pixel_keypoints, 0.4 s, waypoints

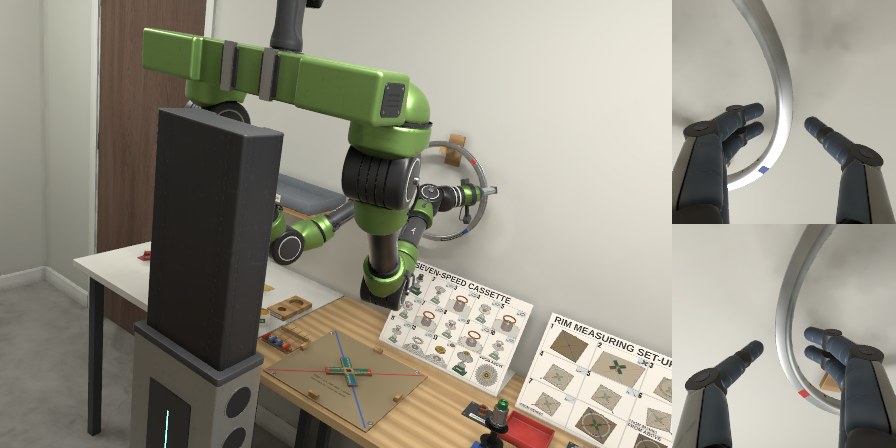R 442 -104 1639, 58 -17 80, -80 3 59, 45, tips 0 -32 145, 12 30 147, -12 30 147. L 198 -158 1806, 59 -17 79, -78 -37 50, 45, tips 0 32 145, 12 -30 146, -12 -30 146. Base. Camera 914, 16 -94 -31

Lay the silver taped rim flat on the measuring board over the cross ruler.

R630454508654446510637448506t500500500i500501500m500501500 L542433507553423507569432507t500500500i500500500m500500500 B500500500
